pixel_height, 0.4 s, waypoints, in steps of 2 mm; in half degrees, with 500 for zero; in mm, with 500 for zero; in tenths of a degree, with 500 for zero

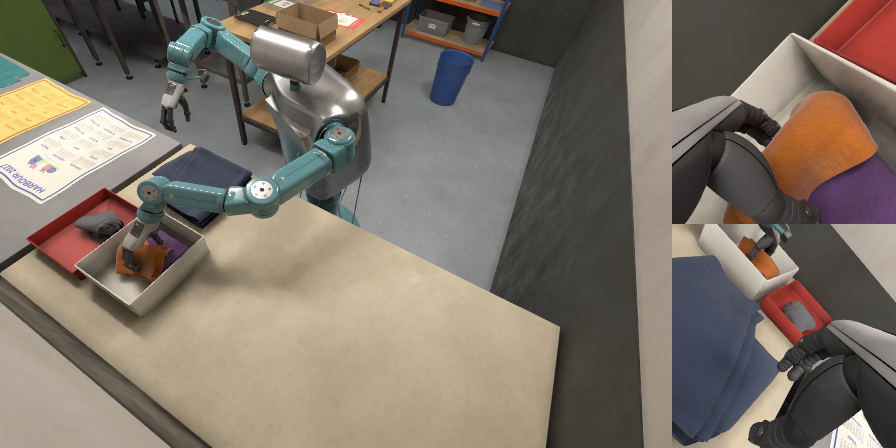R -513 713 987, -1 100 -3, -39 -3 -92, 60, tips 15 9 124, 21 85 125, 4 84 125. L -500 834 503, 0 100 0, 50 0 87, 72, tips 15 -5 124, 21 -93 124, 4 -91 125. Base. Camera 1684, 6 79 61, 100 -7 0

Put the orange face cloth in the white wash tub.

R179122485t500500500i500500500m500500500 L149252425500500500511t500508500i500497501m500493500
